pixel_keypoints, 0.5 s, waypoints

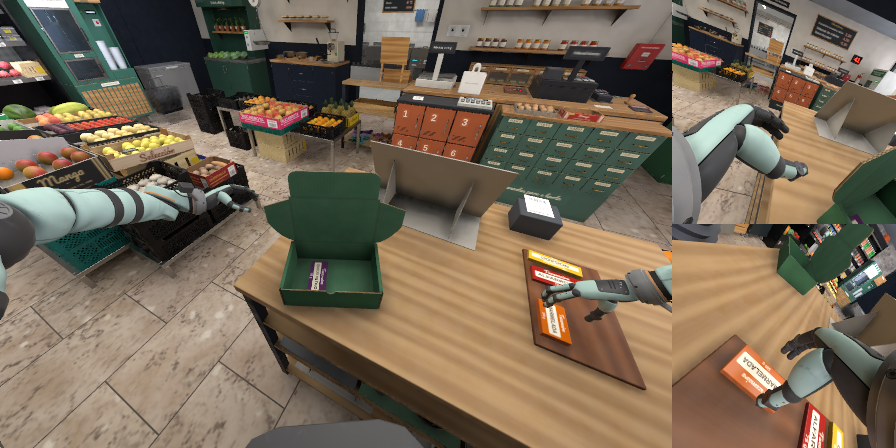R 530 196 511, -1 74 67, -88 -32 35, 65, tips 13 0 105, 18 78 106, 3 78 105. L -241 -61 635, 90 34 26, -4 67 -74, 48, tips 13 -9 105, 18 -70 105, 4 -69 105. Base. Camera 1417, 0 -74 -67

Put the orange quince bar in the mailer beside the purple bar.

R754602571739655560693629560t500499500i500501500m500500500 L370442501410479495419455505t500500500i500500500m500500500 B500500500
